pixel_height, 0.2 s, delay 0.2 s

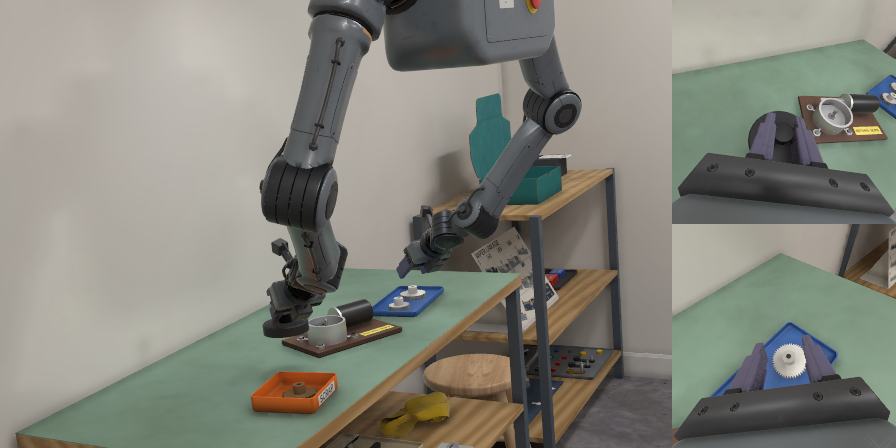R 131 538 2251, -36 57 74, 90 0 44, 50. L -151 494 1818, -34 53 77, 91 0 41, 26. Base. Camera 614, -2 18 98, 100 10 0

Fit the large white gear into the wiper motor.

R412268075 L283311120500500500474 B500500500
